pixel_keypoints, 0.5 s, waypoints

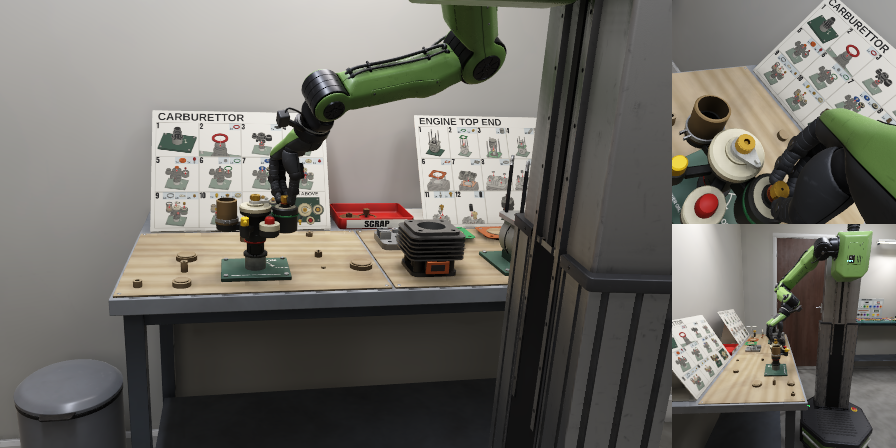R -94 -50 1154, -3 97 26, -56 -23 80, 7, tips 12 35 124, 24 59 125, 6 55 123, -10 40 60. Base. Camera 414, 4 -96 -27

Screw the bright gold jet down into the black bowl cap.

R451364503446460502450458500t503508498i499496499m500498499r500501497 B500500500
